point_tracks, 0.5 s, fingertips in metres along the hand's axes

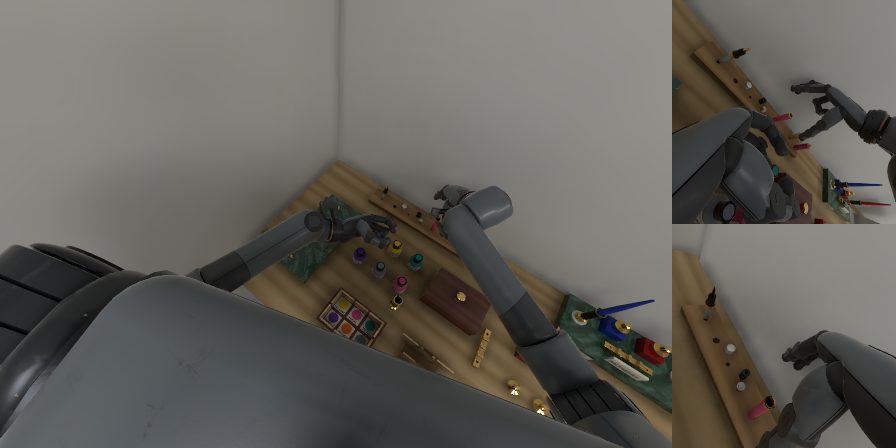R 300 -29 735, 1 49 87, 15 -86 48, 96, tips 17 -13 122, 29 106 124, 6 107 124, -13 40 66. L 143 36 655, 87 44 -25, -43 40 -81, 14, tips 17 -25 108, 26 -67 109, 6 -44 75, -13 -40 67. Base. Head 20 60. Camera 729, 0 -50 -87
0: (458.2, 186.6, 0.631)
1: (442.2, 230.6, 0.707)
2: (440.2, 196.0, 0.763)
3 thumb: (0.017, -0.013, 0.122)
4 index: (0.029, 0.106, 0.124)
5 middle: (0.006, 0.107, 0.124)
6 ring: (-0.013, 0.040, 0.066)
10: (350.0, 216.7, 0.685)
11: (390.1, 240.1, 0.642)
12: (393.5, 234.2, 0.669)
13 thumb: (0.017, -0.025, 0.108)
14 index: (0.026, -0.067, 0.109)
15 middle: (0.006, -0.044, 0.075)
16 ring: (-0.013, -0.040, 0.067)
base: (0.000, 0.000, 0.000)
head: (0.349, 1.048)

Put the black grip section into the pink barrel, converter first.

0: (433.6, 168.8, 0.638)
1: (420.3, 208.7, 0.723)
2: (420.0, 186.0, 0.762)
3 thumb: (0.017, 0.013, 0.124)
4 index: (0.027, 0.086, 0.125)
5 middle: (0.006, 0.085, 0.124)
16 ring: (-0.013, -0.040, 0.066)
head: (0.347, 1.046)
